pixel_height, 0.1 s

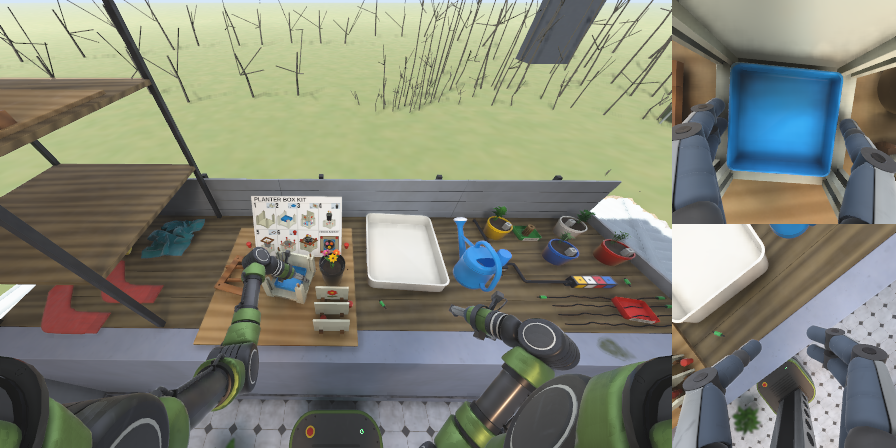R 390 672 257, 18 91 37, 83 6 -55, 50, tips 0 -34 145, 12 33 146, -12 33 146. L -198 867 518, 7 94 33, 97 1 -23, 126, tips 0 72 145, 12 -71 147, -12 -71 147. Base. Head 0 46. Camera 928, 0 72 70, 100 0 0

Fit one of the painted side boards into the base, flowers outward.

R467319255500500500501t500500500i500500500m500500500 L290275068t500500500i500500500m500500500 B500500500
